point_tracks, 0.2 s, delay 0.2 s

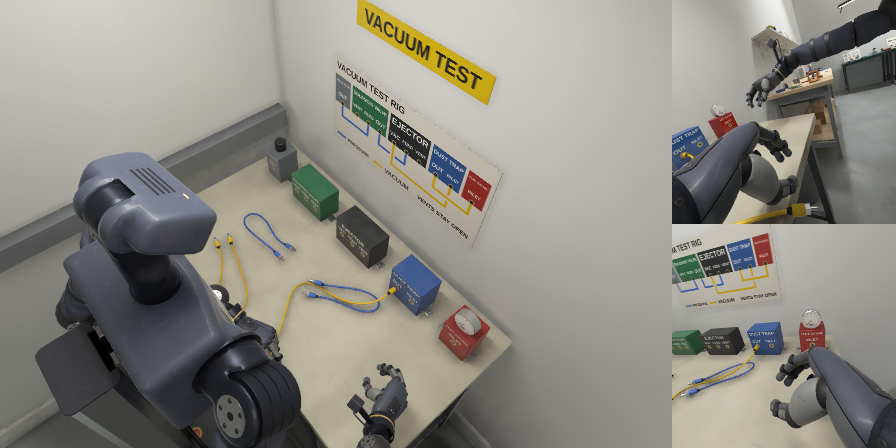R 94 366 1121, -32 -12 94, 84 -49 22, 26, tips 15 26 125, 24 67 125, 6 68 125, -10 40 66, -21 39 60. L -181 370 1207, 25 90 36, -86 4 51, 27, tips 15 -26 124, 24 -68 125, 6 -67 125, -10 -40 66, -21 -39 60. Base. Camera 1246, 1 -61 -79
0: (396.3, 399.0, 1.009)
1: (366.3, 380.5, 1.116)
2: (382.1, 369.7, 1.126)
3: (0.015, 0.026, 0.125)
4: (0.024, 0.067, 0.125)
5: (0.006, 0.068, 0.125)
6: (-0.010, 0.040, 0.066)
7: (-0.021, 0.039, 0.060)
10: (250.7, 328.0, 1.164)
11: (258.2, 364.8, 1.219)
12: (272.4, 367.0, 1.195)
13: (0.015, -0.026, 0.124)
14: (0.024, -0.068, 0.125)
15: (0.006, -0.067, 0.125)
16: (-0.010, -0.040, 0.066)
17: (-0.021, -0.039, 0.060)
base: (0.000, 0.000, 0.000)

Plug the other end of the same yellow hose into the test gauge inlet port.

0: (396.3, 398.9, 1.009)
1: (366.4, 380.4, 1.116)
2: (382.1, 369.7, 1.127)
3: (0.015, 0.026, 0.124)
5: (0.006, 0.067, 0.125)
10: (234.0, 331.2, 1.156)
11: (249.8, 359.3, 1.232)
12: (262.1, 363.3, 1.203)
13: (0.015, -0.025, 0.124)
15: (0.006, -0.068, 0.125)
17: (-0.021, -0.039, 0.059)
